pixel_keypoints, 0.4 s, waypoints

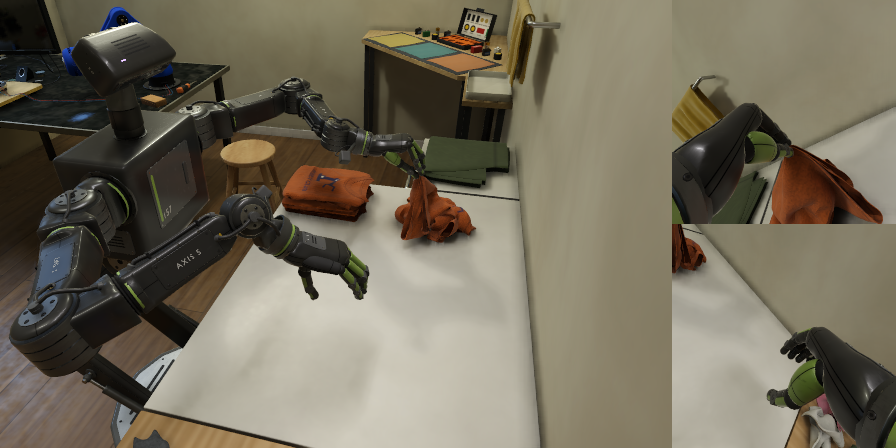R -2 113 867, 18 80 57, 98 -21 -2, 60, tips 15 9 124, 21 84 125, 4 84 125, -12 85 122, -28 87 110. L 202 -128 1216, 65 67 37, -76 49 43, 0, tips 13 -39 126, 17 -54 126, 4 -50 127, -12 -47 122, -28 -49 109. Base. Camera 776, -2 -83 -56

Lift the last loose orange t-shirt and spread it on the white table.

R484515499475602499522587500t500499500i500500500r500501500l500500500 L551368499576425500584416498t505469488i503519493m501509495r500500500l500500500 B500500500
